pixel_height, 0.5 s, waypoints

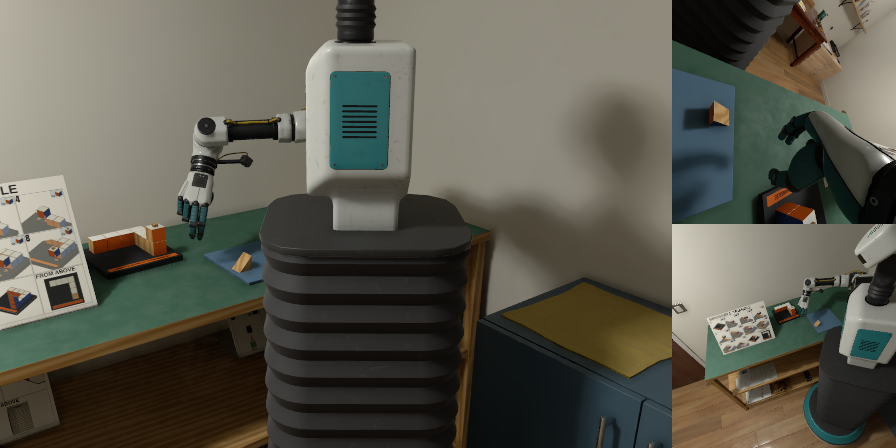R -334 535 1527, -19 98 2, 4 3 -100, 47, tips 15 16 124, 24 78 125, 7 78 125, -10 40 66, -22 39 59. Base. Camera 639, 0 32 95, 100 -1 0

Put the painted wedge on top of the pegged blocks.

R239241078504428479501t500499499m500500500r500500500l500500500 B500500500
